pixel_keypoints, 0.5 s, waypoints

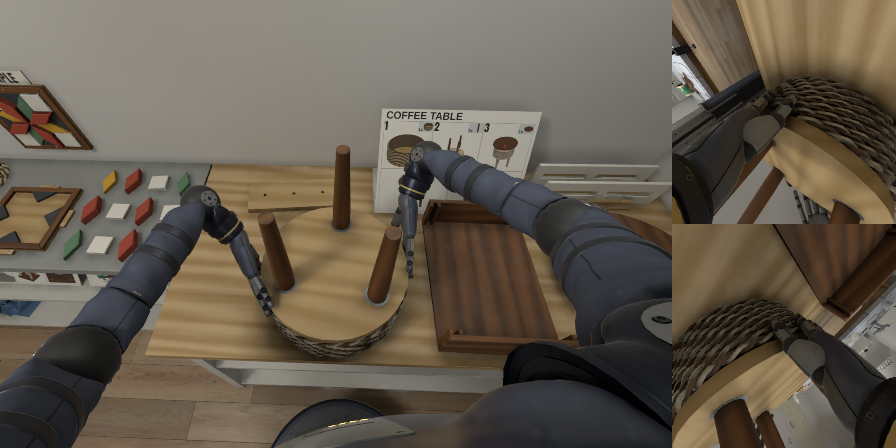R 89 41 755, -84 52 16, 54 82 20, 49, tips 70 90 82, 35 148 90, 7 160 93, -22 152 87, -49 124 81. L -114 87 723, 89 13 45, 18 -98 -7, 49, tips 70 -90 82, 35 -148 89, 6 -160 93, -22 -152 87, -49 -124 82. Base. Head -17 55. Camera 1583, 0 -57 -82

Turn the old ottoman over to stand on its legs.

R571490498520510495532543493t498495507i498496506m496493510r497496505l500499501 L407548507462531501459571503t498505508i498502501m499508511r499513516l499500500 B500500500
